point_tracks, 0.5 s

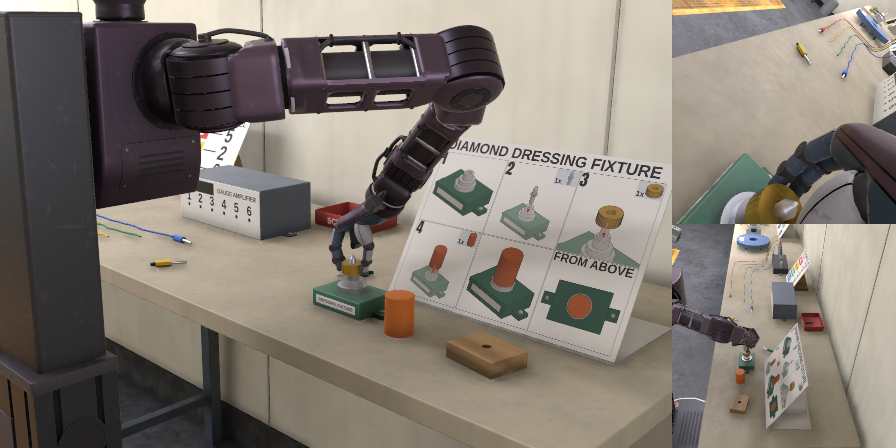R 28 69 1330, 0 97 25, -76 -16 62, 29, tips 12 18 104, 20 60 105, 6 60 105, -9 36 47, -18 35 43. Base. Camera 1322, 0 -97 -25
0: (352.6, 193.9, 1.300)
1: (363.6, 267.8, 1.314)
2: (340.4, 261.9, 1.345)
3: (0.012, 0.018, 0.104)
4: (0.020, 0.060, 0.105)
5: (0.006, 0.060, 0.105)
6: (-0.009, 0.036, 0.047)
7: (-0.018, 0.035, 0.043)
base: (0.000, 0.000, 0.000)

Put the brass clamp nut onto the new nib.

0: (352.5, 193.7, 1.298)
1: (367.2, 268.7, 1.308)
2: (336.6, 260.9, 1.348)
3: (0.013, 0.010, 0.104)
4: (0.020, 0.068, 0.105)
5: (0.005, 0.068, 0.105)
6: (-0.009, 0.034, 0.052)
7: (-0.018, 0.034, 0.047)
